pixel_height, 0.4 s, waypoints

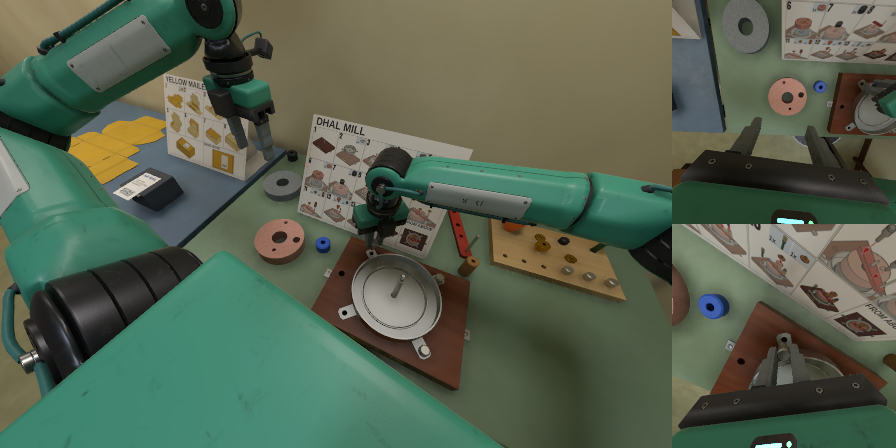R 95 456 327, 0 100 1, 96 0 28, 18. L -163 245 408, 0 100 0, 83 0 -56, 65. Base. Camera 548, 0 76 64, 100 0 0

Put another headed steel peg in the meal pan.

R373243081500500500482 L254146303 B500500500
